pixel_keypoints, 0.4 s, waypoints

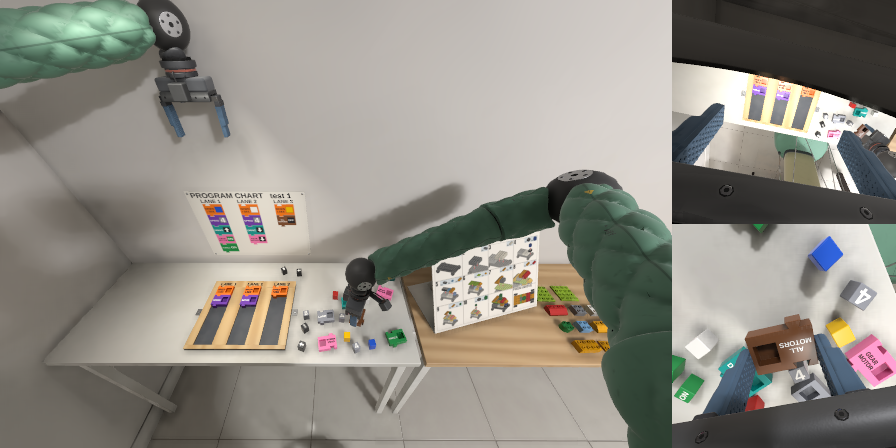R 68 297 740, 0 77 63, -37 59 -72, 57. L -348 -241 586, 0 78 63, 100 0 0, 110. Camera 759, 0 -77 -63

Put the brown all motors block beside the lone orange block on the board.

R491585523498609506484628530 L348280503
